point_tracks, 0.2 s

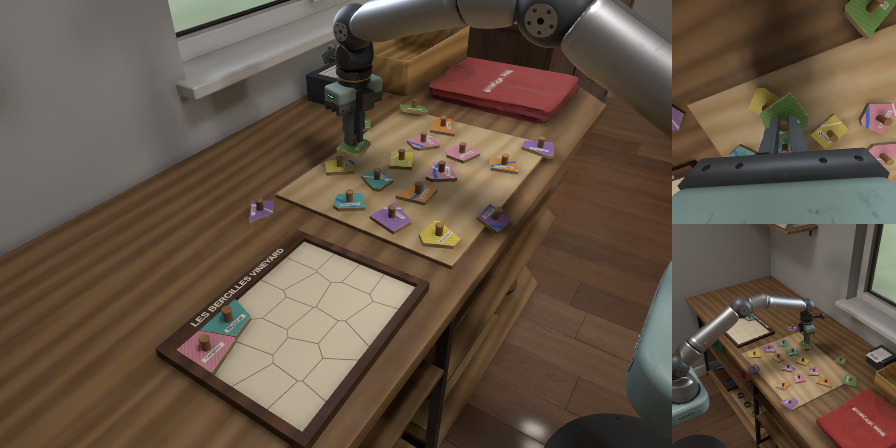R 36 -180 1036, 2 78 63, 78 -40 47, 14. Camera 555, -4 -80 -60
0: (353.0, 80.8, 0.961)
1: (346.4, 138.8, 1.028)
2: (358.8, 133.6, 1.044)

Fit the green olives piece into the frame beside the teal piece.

0: (342.2, 92.0, 0.916)
1: (338.5, 150.6, 0.987)
2: (346.7, 147.4, 0.996)
